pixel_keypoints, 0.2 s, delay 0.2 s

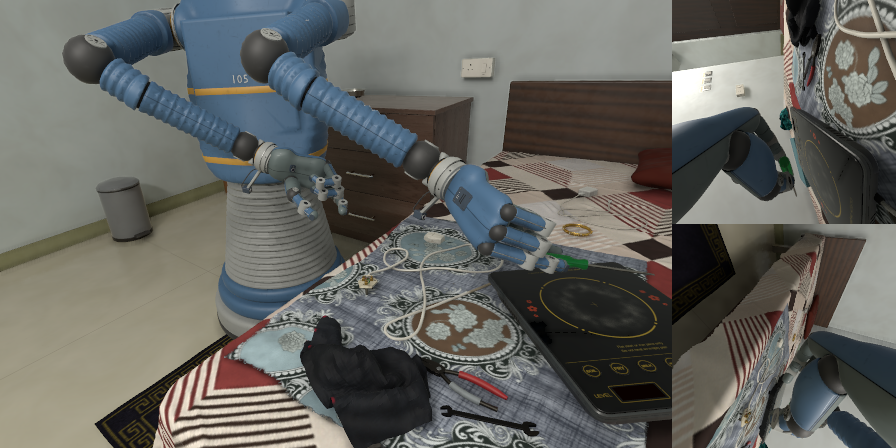R -24 -36 1020, 43 68 -60, 88 -15 46, 37, tips 27 31 198, 27 118 200, 11 70 120, -19 65 106. L 391 57 697, 91 42 -6, 25 -40 88, 4, tips 27 -54 198, 29 -96 201, 11 -72 101, -19 -69 90. Camera 518, -6 -91 -41

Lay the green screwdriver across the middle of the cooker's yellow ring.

R473437500482479502498476498t500499500i500500501m500501500r500500500 L654554543716587525717594533t502487497i502512497m500500500r500500500
